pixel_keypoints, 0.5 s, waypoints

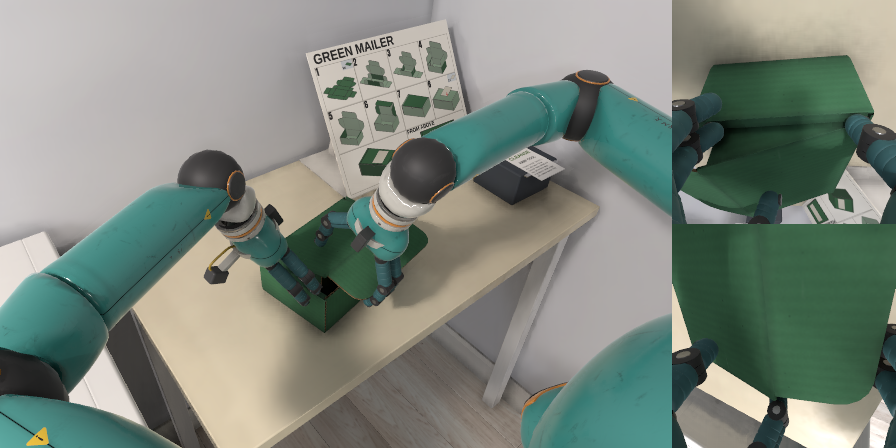R 18 62 730, -33 52 79, 69 71 -18, 97, tips 0 -57 146, 12 58 146, -12 57 146. L -76 73 738, 26 51 82, -68 -51 53, 88, tips 0 53 145, 12 -51 147, -12 -52 147. Base. Camera 617, 2 -77 -64

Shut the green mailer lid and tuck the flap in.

R542497504483518502535600504t500500500i500496500m500498500 L419520511428551507471608511t500499500i500500500m500502501
